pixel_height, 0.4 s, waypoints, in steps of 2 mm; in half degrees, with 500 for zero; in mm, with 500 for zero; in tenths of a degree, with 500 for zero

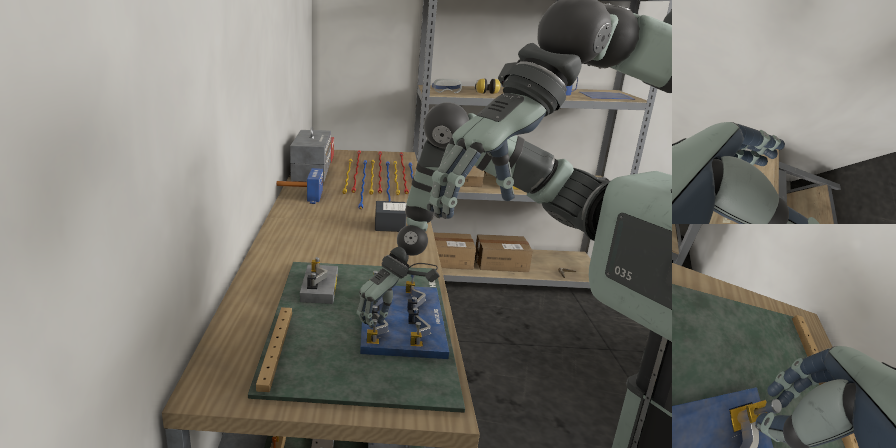R 100 667 1062, -2 100 -4, -86 -4 -50, 16, tips 13 25 105, 20 54 105, 5 53 105, -8 36 48. L 156 198 570, 0 100 0, 90 0 43, 81, tips 13 10 103, 18 -89 104, 3 -89 105, -11 -90 102. Base. Camera 1613, 1 38 93, 100 -2 0

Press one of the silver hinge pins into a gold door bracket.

R374316477500500500504t500498500i500502501m500502501r500498507 L472197707500500500500 B500500500
